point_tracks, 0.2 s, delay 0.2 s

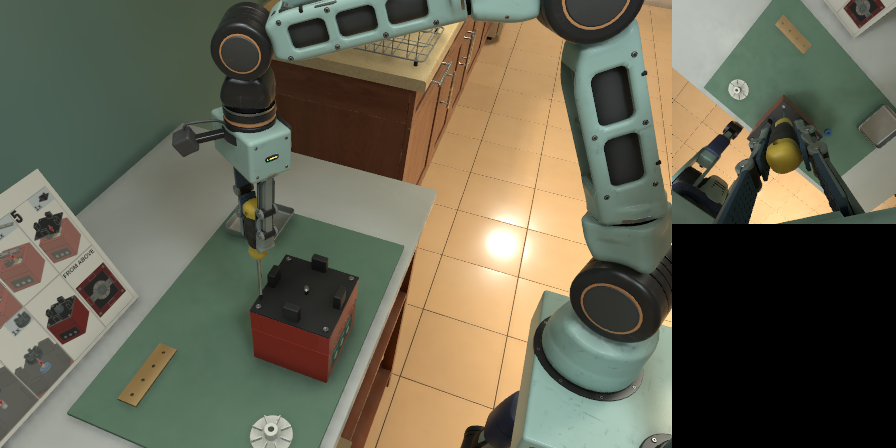R -114 8 797, -5 75 66, -61 -55 57, 31. Base. Camera 855, 5 -74 -67
0: (251.7, 159.8, 0.717)
1: (265.3, 238.7, 0.782)
2: (246.5, 218.8, 0.812)
base: (0.000, 0.000, 0.000)

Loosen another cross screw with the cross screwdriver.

0: (252.2, 161.0, 0.718)
1: (259.8, 233.4, 0.792)
2: (252.5, 225.6, 0.804)
